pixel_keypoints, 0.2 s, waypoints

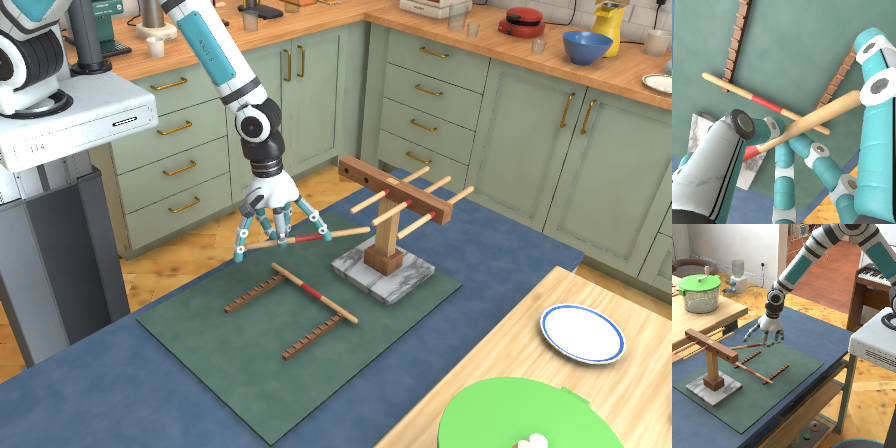R -112 30 1140, 11 86 49, -27 -45 85, 9, tips 0 -12 146, 89 -29 145, 7 11 146, -7 11 146, -89 -29 145. Base. Camera 857, 5 -82 -57

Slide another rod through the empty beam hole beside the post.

R440419473455504477451499470t500513492i500500500m493488492r506489493l499500499 B500500500
